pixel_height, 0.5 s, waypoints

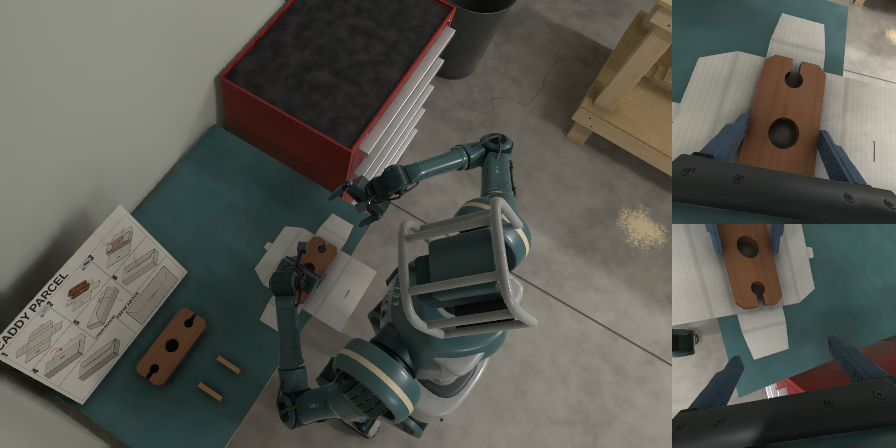R 143 1381 671, -49 87 -1, -77 -43 48, 106. L 38 1467 524, 30 82 49, 85 0 -52, 84. Base. Camera 1491, 7 91 41, 100 -8 0

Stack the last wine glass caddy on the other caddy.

R347209109 L307268028500500500516 B500500500
